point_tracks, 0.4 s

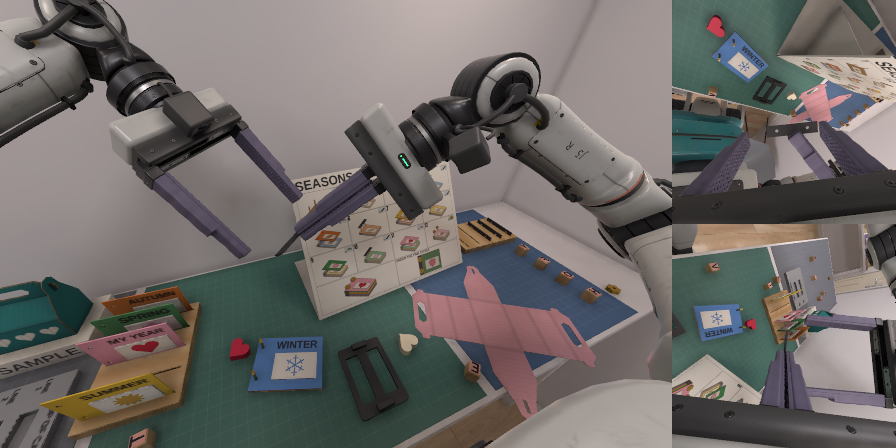R -40 4 323, -77 54 33, -63 -74 -25, 2. L -92 -8 315, 63 72 29, 44 -64 63, 106. Base. Head -26 36. Camera 1263, 0 -81 -58
0: (377.9, 173.3, 0.284)
1: (311.3, 231.9, 0.326)
2: (301.1, 220.4, 0.320)
10: (196.7, 144.9, 0.281)
11: (293.4, 191.1, 0.355)
12: (234.7, 249.7, 0.276)
base: (0.000, 0.000, 0.000)
head: (-0.449, 0.620)

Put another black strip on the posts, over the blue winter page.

0: (369.8, 178.9, 0.283)
1: (303.6, 238.6, 0.321)
2: (293.6, 228.3, 0.315)
10: (199.7, 147.8, 0.282)
11: (295.4, 193.3, 0.356)
12: (237.9, 252.2, 0.277)
